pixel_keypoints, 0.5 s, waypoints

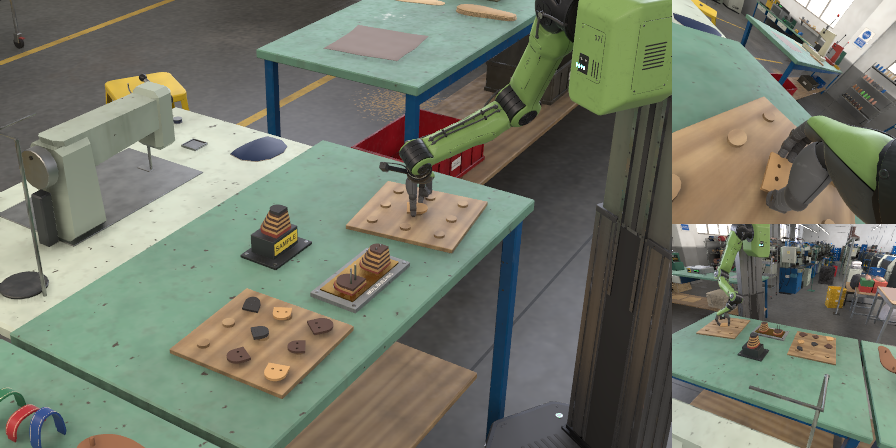R 208 -49 2617, 2 86 51, 22 -50 84, 47, tips 15 14 125, 24 74 125, 7 76 125, -10 40 65. Base. Camera 1283, -1 -87 -49

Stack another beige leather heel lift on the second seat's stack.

R582374483577442489580427483t502533492i498484496m499484495r500500495 B500500500
